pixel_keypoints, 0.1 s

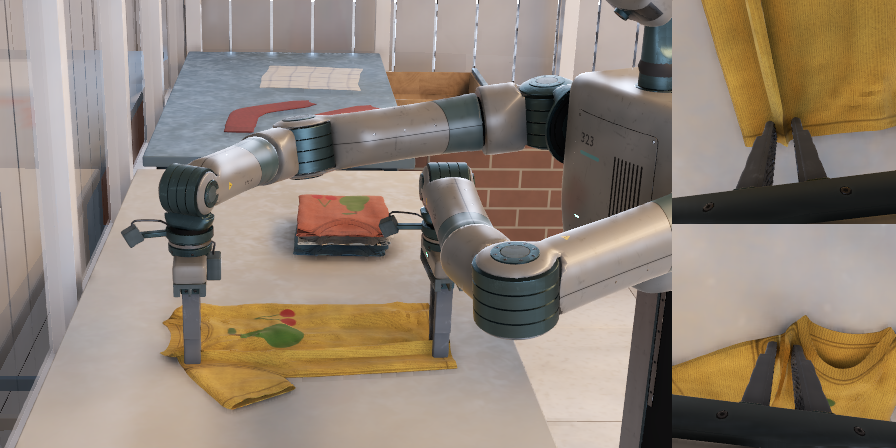R -218 194 1703, -2 94 35, -10 -35 93, 20. L 159 188 1738, -2 94 34, -9 -34 93, 20. Base. Camera 792, 2 -94 -35

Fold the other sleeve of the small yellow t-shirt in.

R355579504357695506357679502 L603571503598671502602685505 B500500500
